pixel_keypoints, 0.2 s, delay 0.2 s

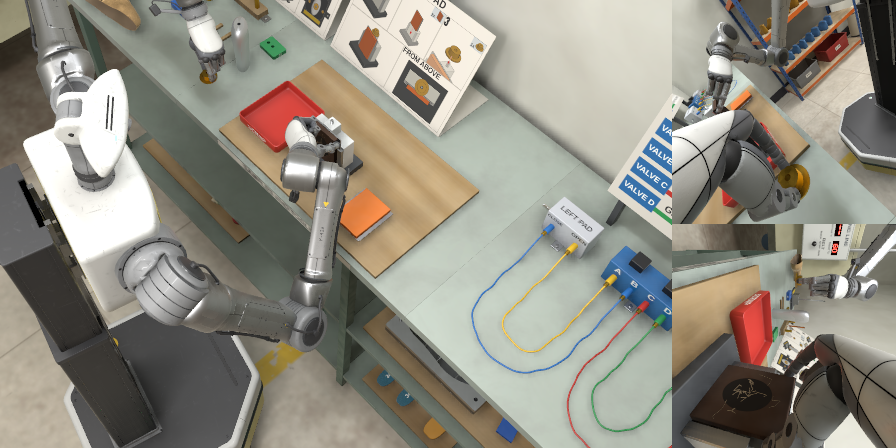R -35 -212 1933, 59 -21 78, -66 -67 33, 52, tips 11 5 134, 16 99 136, 7 47 71, -11 44 63. L -323 -383 2056, -1 52 85, -53 -73 43, 13, tips 15 -29 134, 16 -69 136, 7 -48 68, -11 -47 60. Base. Camera 1677, 2 -52 -85

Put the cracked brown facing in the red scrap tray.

R452362486492365488477342485t501530497i501470498m500501496r500502498 L366222500370269498374276501t501481494i503520494m500500500r500500500 B500500500
